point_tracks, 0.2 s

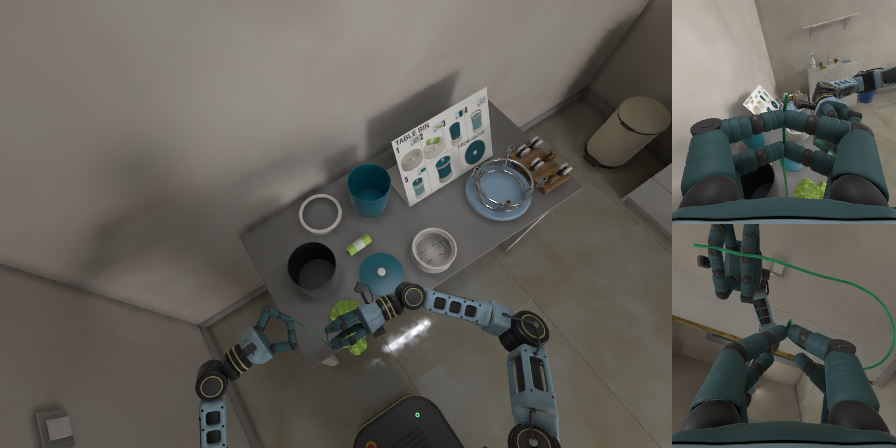R -7 280 898, -89 44 -10, -9 5 99, 0, tips 18 -3 129, 19 10 130, -19 20 131, -19 -20 131. L -95 214 831, 79 -57 23, 60 78 -16, 0, tips 19 5 108, 19 -5 108, -19 -5 108, -19 5 108. Base. Camera 1313, -9 -39 -91
0: (374.5, 312.6, 0.910)
1: (332.7, 335.9, 0.888)
2: (332.0, 333.9, 0.908)
3: (0.018, -0.003, 0.129)
4: (0.019, 0.010, 0.130)
5: (-0.019, 0.020, 0.131)
6: (-0.019, -0.020, 0.131)
10: (250.3, 348.8, 0.803)
11: (296.6, 318.9, 0.829)
12: (291.5, 311.8, 0.832)
13: (0.019, 0.005, 0.108)
14: (0.019, -0.005, 0.108)
15: (-0.019, -0.005, 0.108)
16: (-0.019, 0.005, 0.108)
base: (0.000, 0.000, 0.000)

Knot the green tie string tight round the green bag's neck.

0: (374.5, 312.6, 0.911)
1: (332.3, 335.2, 0.889)
2: (332.4, 334.6, 0.908)
3: (0.019, 0.003, 0.126)
4: (0.019, 0.002, 0.127)
10: (252.4, 351.6, 0.804)
11: (299.0, 322.0, 0.831)
12: (293.9, 314.8, 0.834)
13: (0.019, -0.006, 0.099)
14: (0.019, 0.010, 0.093)
15: (-0.019, 0.011, 0.093)
16: (-0.019, -0.010, 0.093)
